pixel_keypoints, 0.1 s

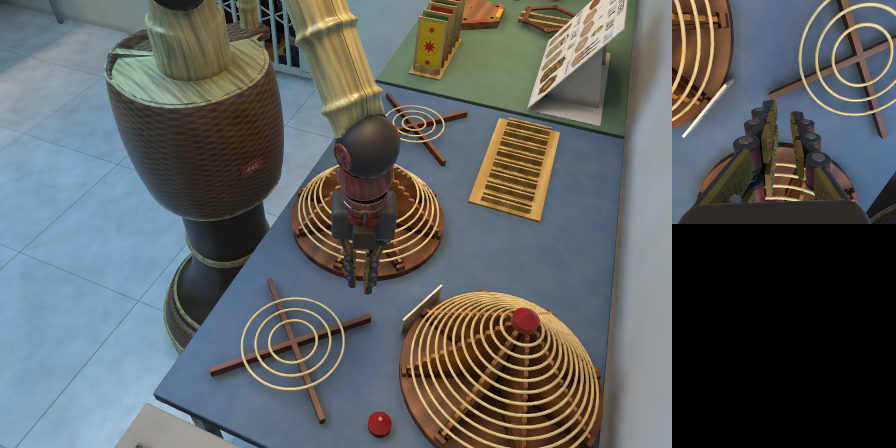R 40 88 850, 0 68 74, -100 -1 1, 13. Base. Camera 825, 0 -68 -73

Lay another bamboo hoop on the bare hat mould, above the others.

R516555517524621514505621514 B500500500
